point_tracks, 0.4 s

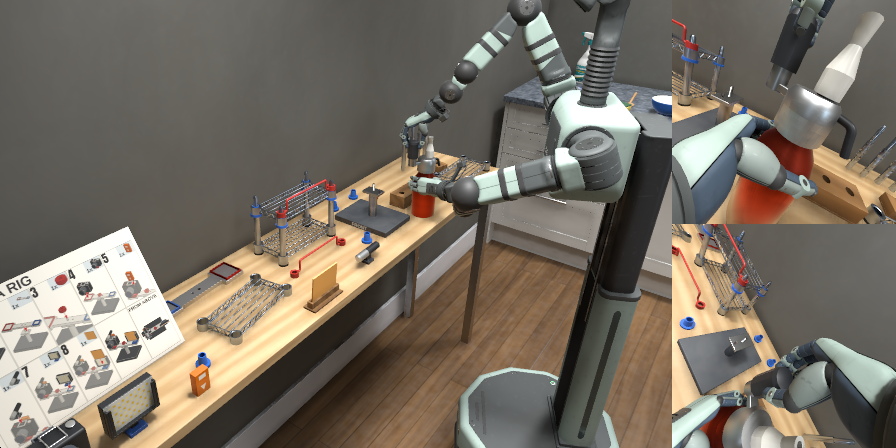R 242 -248 1804, -1 87 49, -95 -16 27, 26, tips 13 20 104, 17 58 105, 3 59 106, -10 53 102. L 293 -146 1898, 4 -24 97, 100 3 -3, 69, tips 13 2 105, 18 -81 106, 3 -79 107, -10 -82 104. Base. Camera 914, 1 -87 -49
0: (415.5, 106.7, 1.746)
1: (419.7, 144.9, 1.798)
2: (405.1, 143.0, 1.810)
3: (0.013, 0.020, 0.104)
4: (0.017, 0.058, 0.105)
5: (0.003, 0.059, 0.106)
6: (-0.010, 0.053, 0.102)
10: (428.1, 185.0, 1.782)
11: (437.5, 179.2, 1.897)
12: (410.3, 178.4, 1.900)
13: (0.013, 0.002, 0.105)
14: (0.018, -0.081, 0.106)
15: (0.003, -0.079, 0.107)
16: (-0.010, -0.082, 0.104)
base: (0.000, 0.000, 0.000)

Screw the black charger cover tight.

0: (415.1, 106.7, 1.747)
1: (414.1, 145.6, 1.794)
2: (409.3, 142.1, 1.819)
3: (0.015, 0.046, 0.095)
4: (0.017, 0.042, 0.100)
5: (0.004, 0.049, 0.103)
10: (428.0, 185.1, 1.782)
11: (435.1, 179.2, 1.897)
12: (412.4, 178.5, 1.900)
13: (0.012, -0.034, 0.104)
14: (0.017, -0.068, 0.108)
15: (0.004, -0.064, 0.105)
16: (-0.009, -0.075, 0.105)
